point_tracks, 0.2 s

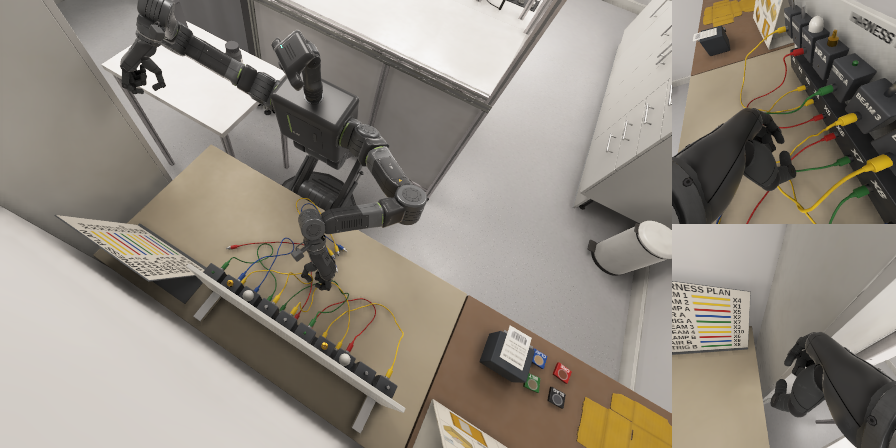R -542 -382 916, 3 65 76, -91 34 -26, 13, tips 17 27 106, 17 66 108, 6 44 74, -10 40 66, -21 39 59. L -77 190 997, -45 62 64, -82 -57 -2, 4, tips 18 -33 104, 18 -62 106, 6 -43 73, -10 -40 64, -21 -39 58. Base. Camera 1105, 9 -44 -89
0: (127.2, 47.7, 0.825)
1: (154.8, 90.6, 0.920)
2: (142.9, 93.2, 0.912)
3: (0.017, 0.027, 0.106)
4: (0.017, 0.066, 0.108)
5: (0.006, 0.044, 0.074)
6: (-0.010, 0.040, 0.066)
7: (-0.021, 0.039, 0.059)
10: (327.4, 262.3, 0.921)
11: (307.7, 280.7, 0.997)
12: (314.0, 285.1, 0.997)
13: (0.018, -0.033, 0.104)
14: (0.018, -0.062, 0.106)
15: (0.006, -0.043, 0.073)
16: (-0.010, -0.040, 0.064)
17: (-0.021, -0.039, 0.058)
base: (0.000, 0.000, 0.000)

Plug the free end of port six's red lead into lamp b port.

0: (127.0, 47.7, 0.825)
1: (154.6, 90.7, 0.920)
2: (142.8, 93.2, 0.912)
10: (318.1, 248.8, 0.929)
11: (297.6, 265.9, 1.007)
12: (304.9, 272.6, 1.005)
13: (0.017, -0.027, 0.106)
14: (0.017, -0.066, 0.107)
15: (0.006, -0.043, 0.074)
16: (-0.010, -0.040, 0.065)
17: (-0.021, -0.039, 0.059)
